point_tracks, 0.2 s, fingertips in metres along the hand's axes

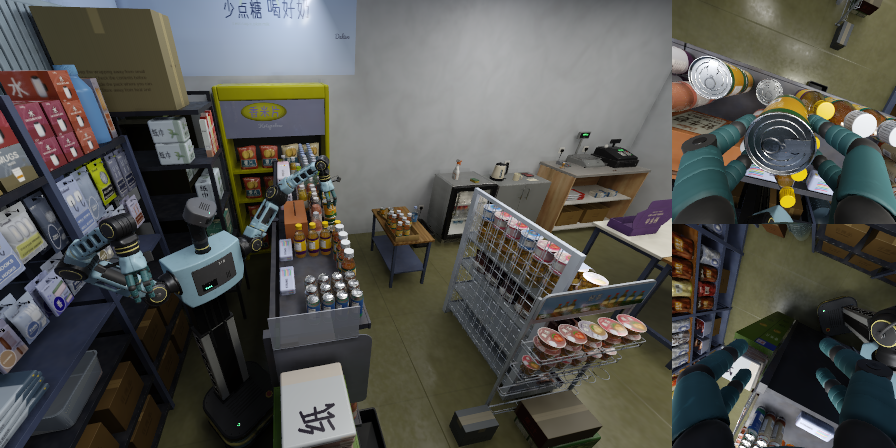R -611 214 895, 13 94 33, -55 -21 81, 74, tips 18 -45 131, 19 45 131, -19 45 131, -19 -45 131. L -39 -111 1493, 13 85 51, 47 40 -79, 50, tips 19 31 130, 19 -36 131, -19 -34 131, -19 29 131. Base. Camera 926, 0 -86 -50
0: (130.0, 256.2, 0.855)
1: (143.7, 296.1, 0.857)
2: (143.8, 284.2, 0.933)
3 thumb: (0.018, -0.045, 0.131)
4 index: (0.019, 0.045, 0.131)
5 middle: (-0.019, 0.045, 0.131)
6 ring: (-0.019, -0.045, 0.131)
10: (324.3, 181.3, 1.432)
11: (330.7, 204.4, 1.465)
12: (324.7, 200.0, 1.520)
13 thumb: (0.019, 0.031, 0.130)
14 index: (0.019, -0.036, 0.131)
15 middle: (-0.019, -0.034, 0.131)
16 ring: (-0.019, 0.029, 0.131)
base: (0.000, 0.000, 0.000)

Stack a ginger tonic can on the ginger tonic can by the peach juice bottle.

0: (129.8, 256.4, 0.855)
1: (143.5, 296.3, 0.856)
2: (143.7, 284.3, 0.932)
4 index: (0.019, 0.046, 0.131)
6 ring: (-0.019, -0.046, 0.131)
10: (328.4, 186.5, 1.465)
11: (333.7, 207.9, 1.515)
12: (325.3, 205.5, 1.541)
13 thumb: (0.019, 0.005, 0.122)
14 index: (0.020, 0.005, 0.116)
15 middle: (-0.018, 0.006, 0.116)
16 ring: (-0.018, -0.009, 0.114)
